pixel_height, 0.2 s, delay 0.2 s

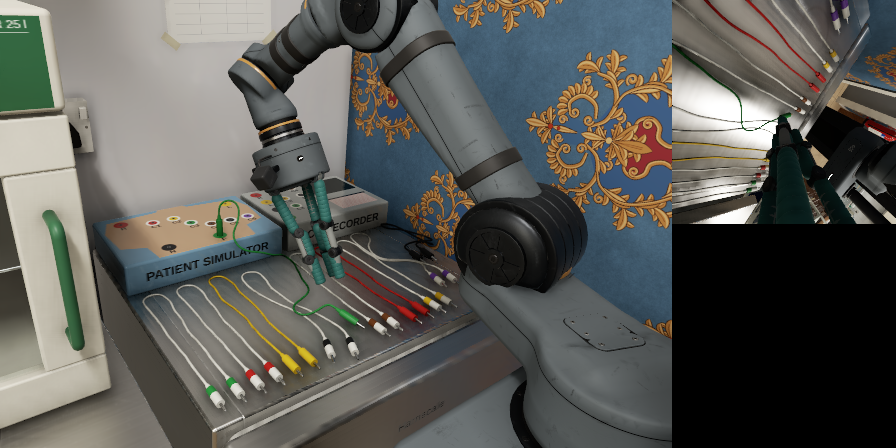R 10 378 670, 37 88 -29, 88 -23 42, 20. Camera 451, 2 41 91, 100 -5 0

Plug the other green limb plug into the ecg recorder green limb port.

R336284055501493501500
